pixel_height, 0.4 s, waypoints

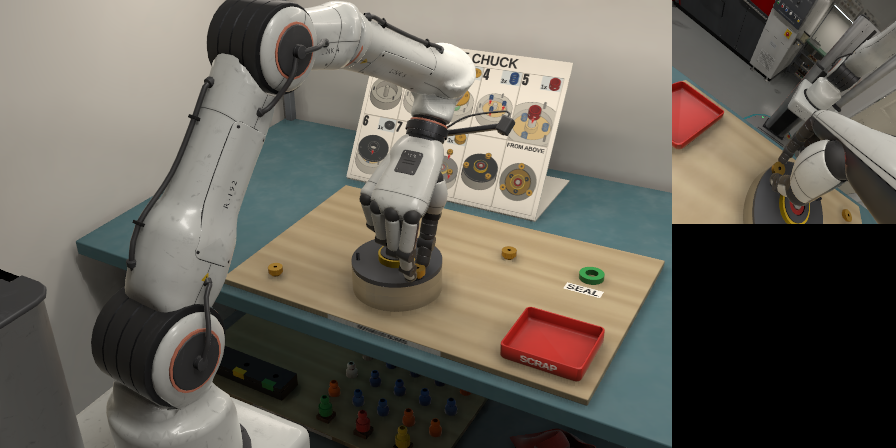R 85 687 1093, 0 100 1, -52 1 -85, 8, tips 23 46 176, 22 87 178, 9 63 92, -14 58 81, -31 59 73. Base. Camera 776, -3 49 87, 100 6 0

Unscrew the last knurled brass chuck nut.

R415263089499435499492t499507499i501493498m500500499r500502499l500500499 B500500500
